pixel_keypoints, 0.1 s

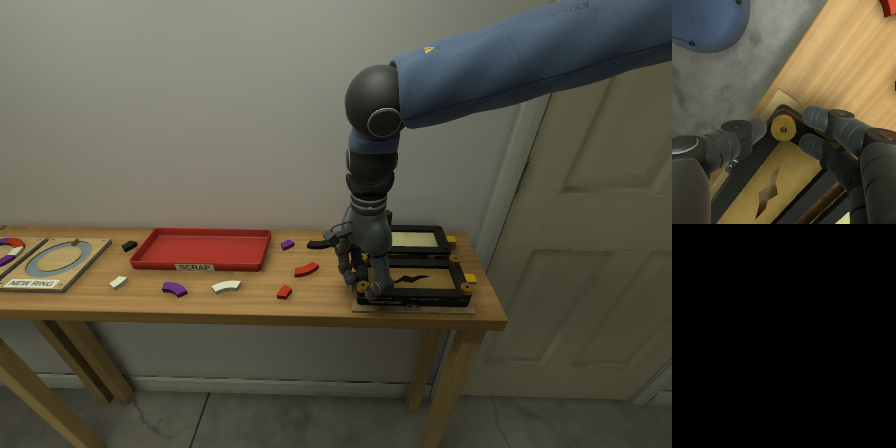R 55 115 647, 0 82 58, -49 -50 71, 33, tips 0 -29 177, 15 27 178, -15 27 178. Base. Head 2 35. Camera 1413, 0 -82 -58

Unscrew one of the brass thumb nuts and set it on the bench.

R530513499533596502520574496t500502500i500498500m500498500 B500500500 E500500
